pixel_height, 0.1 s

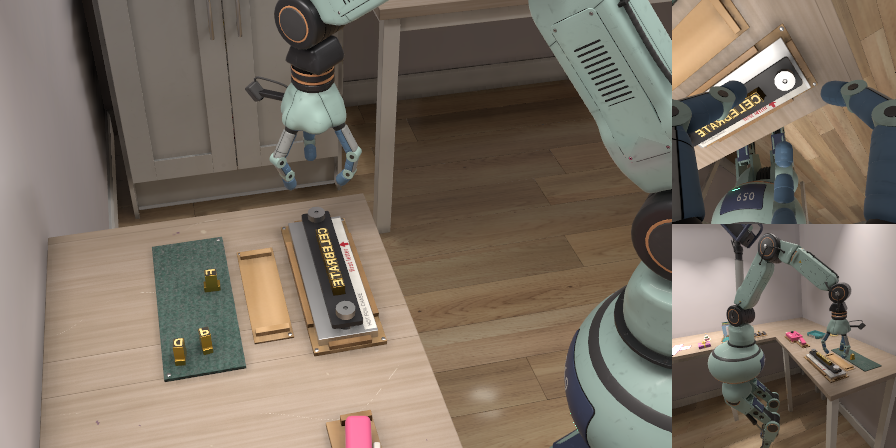R -35 785 1037, -1 100 0, 78 1 63, 69, tips 0 -43 147, 36 21 147, -37 21 147. Base. Camera 922, 0 65 76, 100 0 0

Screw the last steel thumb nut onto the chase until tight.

R313147175500500500501t500500500i501500500m499501500 B500500500
